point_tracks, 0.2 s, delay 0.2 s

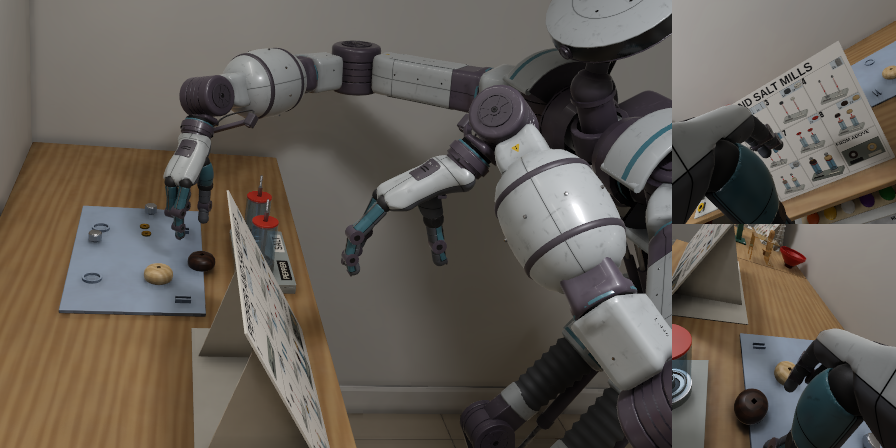R -281 -3 1660, -1 93 37, -39 34 -86, 42, tips 21 15 153, 21 101 155, 9 54 92. L 89 49 1262, -13 90 42, 94 -2 33, 119, tips 22 14 152, 30 -130 154, 6 -130 154. Base. Camera 809, 13 -90 -42
0: (187.1, 162.3, 1.615)
1: (199.0, 215.9, 1.686)
2: (182.2, 226.7, 1.633)
3: (0.021, 0.015, 0.153)
4: (0.021, 0.101, 0.155)
5: (0.009, 0.054, 0.092)
10: (409.0, 181.2, 1.212)
11: (437.9, 254.6, 1.285)
12: (351.4, 257.2, 1.239)
13: (0.022, 0.014, 0.152)
14: (0.030, -0.130, 0.154)
15: (0.006, -0.130, 0.154)
base: (0.000, 0.000, 0.000)

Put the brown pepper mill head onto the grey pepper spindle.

0: (196.3, 183.4, 1.601)
1: (207.9, 236.6, 1.672)
2: (191.2, 248.1, 1.619)
3: (0.021, 0.016, 0.153)
5: (0.009, 0.054, 0.093)
10: (409.1, 181.2, 1.212)
11: (438.0, 254.6, 1.285)
12: (351.5, 257.2, 1.239)
